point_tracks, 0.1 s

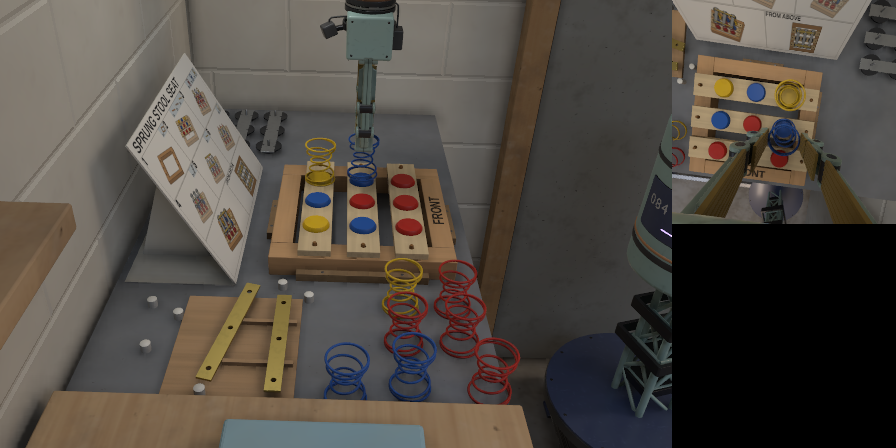R 54 -181 1304, -2 84 55, 2 -55 84, 60. Base. Camera 1575, 2 -84 -55
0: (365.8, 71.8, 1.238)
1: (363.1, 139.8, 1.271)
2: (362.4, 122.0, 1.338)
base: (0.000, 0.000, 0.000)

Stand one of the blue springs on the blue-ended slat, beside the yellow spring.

0: (365.8, 72.0, 1.239)
1: (363.1, 139.4, 1.273)
2: (362.5, 122.7, 1.336)
